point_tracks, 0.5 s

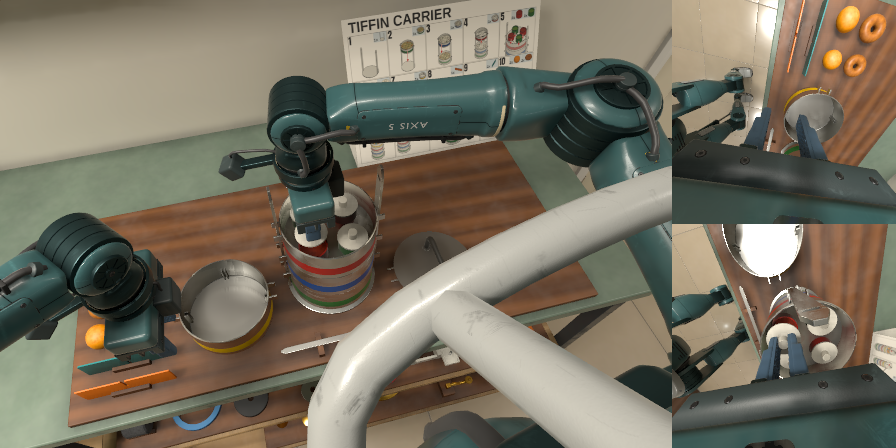R -35 4 622, 2 55 83, -24 -81 54, 12. L -223 142 574, 2 55 84, -23 -81 54, 36. Base. Camera 748, -2 -55 -83
0: (303.9, 170.9, 0.522)
1: (312.8, 235.3, 0.613)
2: (308.0, 216.9, 0.631)
10: (126.2, 293.5, 0.473)
11: (164.4, 311.7, 0.589)
12: (165.3, 352.3, 0.558)
base: (0.000, 0.000, 0.000)

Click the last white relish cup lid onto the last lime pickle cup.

0: (305.4, 178.7, 0.535)
1: (313.5, 236.7, 0.630)
2: (310.7, 225.4, 0.640)
10: (126.1, 293.5, 0.473)
11: (164.4, 311.8, 0.589)
12: (165.3, 352.4, 0.558)
